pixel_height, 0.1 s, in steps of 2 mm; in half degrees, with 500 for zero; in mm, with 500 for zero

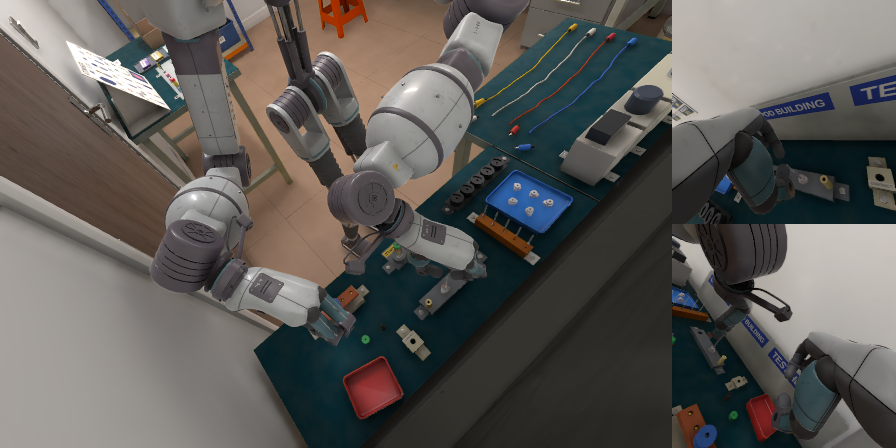R -135 505 110, 30 92 -27, 86 -38 -34, 14, tips 24 34 133, 26 82 135, 8 54 93. L 76 584 217, 11 99 -3, -96 12 24, 4, tips 24 -41 133, 27 -75 135, 9 -54 93. Camera 1470, -21 83 51, 97 24 0

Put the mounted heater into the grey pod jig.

R329328483500500500501t500499500i500501500m500500501 L446273442500500500501t500500500i500500500m500500501
